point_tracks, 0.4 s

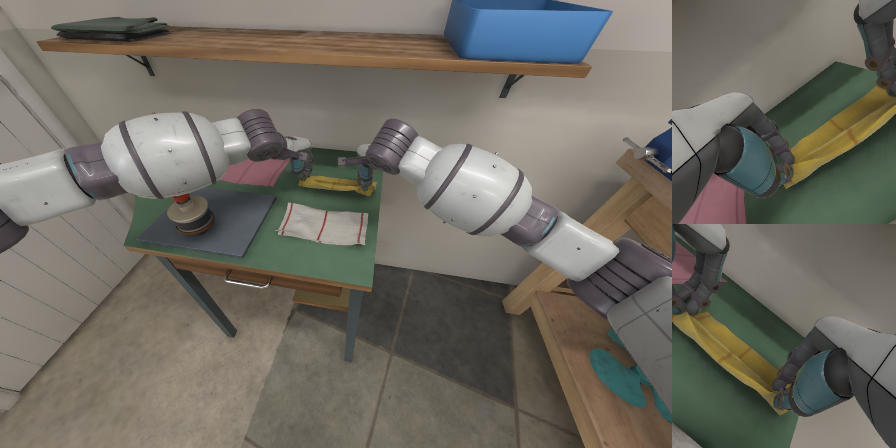R 87 -125 734, -1 56 83, -2 -83 56, 0, tips 20 48 155, 31 66 155, 5 66 156. L -103 -154 763, 4 56 83, -29 80 -52, 0, tips 22 -53 151, 31 -70 154, 6 -68 152. Base. Head 2 46. Camera 1239, 0 -70 -72
0: (368.5, 149.6, 0.635)
1: (363.9, 184.1, 0.729)
2: (363.3, 179.3, 0.740)
3: (0.020, 0.048, 0.155)
4: (0.031, 0.066, 0.155)
5: (0.005, 0.066, 0.156)
10: (295.5, 142.4, 0.664)
11: (301.2, 176.4, 0.758)
12: (303.4, 171.9, 0.768)
13: (0.022, -0.053, 0.151)
14: (0.031, -0.070, 0.154)
15: (0.006, -0.068, 0.152)
base: (0.000, 0.000, 0.000)
head: (0.035, 0.802)

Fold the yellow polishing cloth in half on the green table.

0: (367.3, 157.4, 0.640)
1: (362.9, 191.4, 0.732)
2: (362.3, 186.4, 0.744)
3: (0.024, 0.077, 0.144)
4: (0.029, 0.049, 0.148)
5: (0.007, 0.056, 0.150)
10: (295.2, 149.9, 0.669)
11: (300.5, 183.3, 0.762)
12: (302.8, 179.0, 0.773)
13: (0.024, -0.067, 0.145)
14: (0.030, -0.057, 0.149)
15: (0.006, -0.066, 0.151)
